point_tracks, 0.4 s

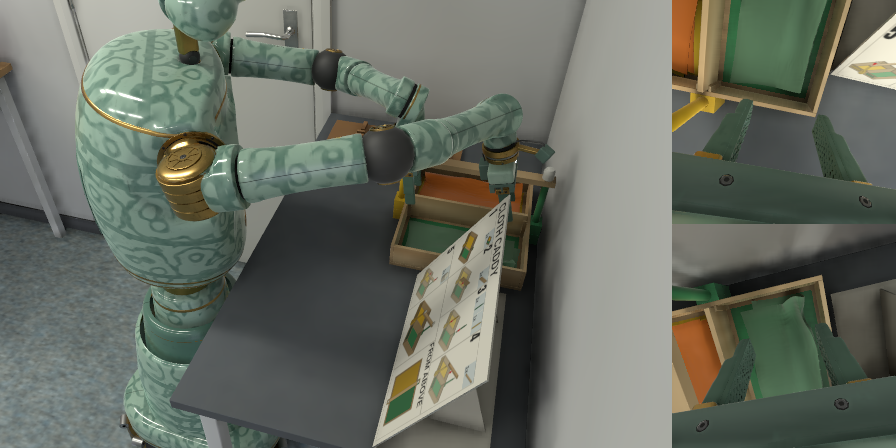R 355 -38 1245, 26 78 57, -29 63 -72, 58. L 165 -74 1287, 13 78 62, -28 63 -73, 58. Base. Camera 971, 0 -75 -66
0: (501.1, 155.7, 1.177)
1: (508.9, 193.6, 1.273)
2: (505.9, 216.5, 1.217)
10: (409.1, 139.5, 1.213)
11: (408.7, 198.9, 1.258)
12: (415.7, 177.7, 1.315)
base: (0.000, 0.000, 0.000)

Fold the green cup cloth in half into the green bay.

0: (470.8, 123.5, 1.154)
1: (480.9, 164.4, 1.251)
2: (476.5, 186.4, 1.195)
10: (378.0, 108.4, 1.189)
11: (378.7, 169.9, 1.236)
12: (387.1, 149.3, 1.292)
